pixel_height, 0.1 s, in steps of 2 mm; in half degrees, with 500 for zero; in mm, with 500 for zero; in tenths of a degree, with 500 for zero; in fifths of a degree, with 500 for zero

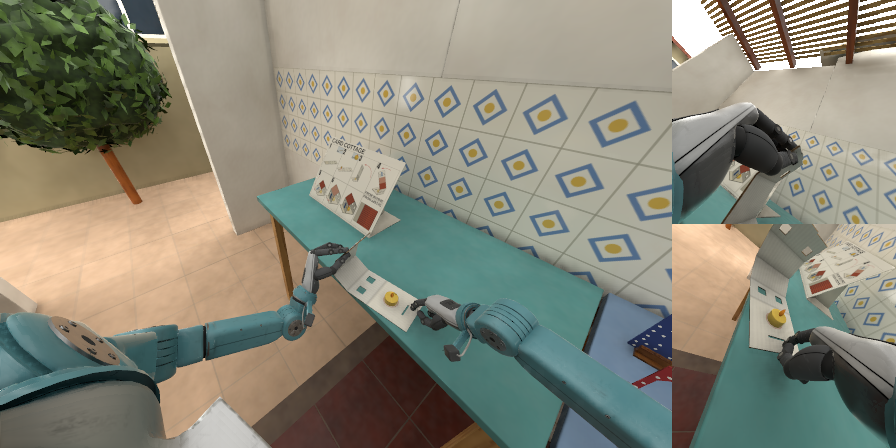R 239 550 297, 0 100 2, -24 -2 97, 0, tips 32 78 95, 29 109 122, 6 40 64. L 21 419 436, 91 -19 38, 41 64 -65, 0, tips 16 -37 124, 24 -49 125, 6 -49 124. Base. Head 31 37. Camera 1410, 0 60 80, 100 0 0

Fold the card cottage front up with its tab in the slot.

R430329427498500499500t500500500i500496501m500499500 L346255492512501515501t505463480i494519491m498515491 B500500500
